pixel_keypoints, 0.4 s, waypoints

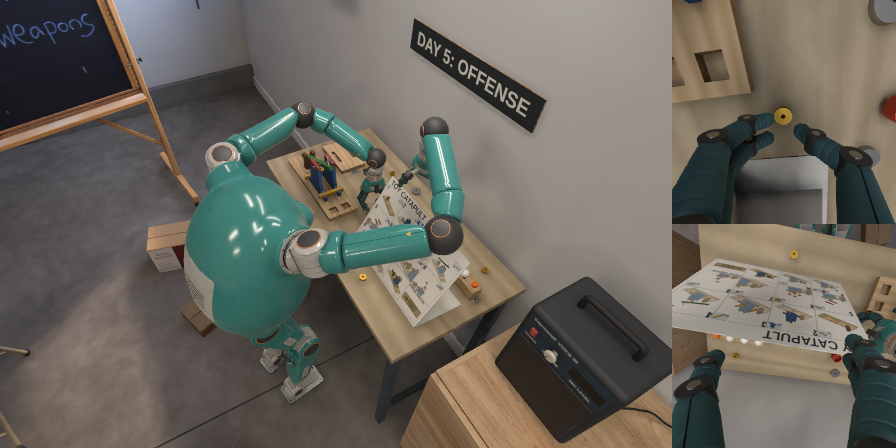R 260 -92 1235, 0 66 75, -64 -58 51, 126, tips 0 -75 146, 12 74 147, -12 74 147. L 140 -76 1597, -1 67 74, 95 -22 21, 21, tips 0 19 145, 12 -19 146, -12 -18 146. Base. Camera 1204, -1 -66 -75

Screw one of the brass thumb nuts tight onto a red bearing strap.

R589409500m500500500 L536440505540471505528475503t500500500i500501500m500500500 B500500500
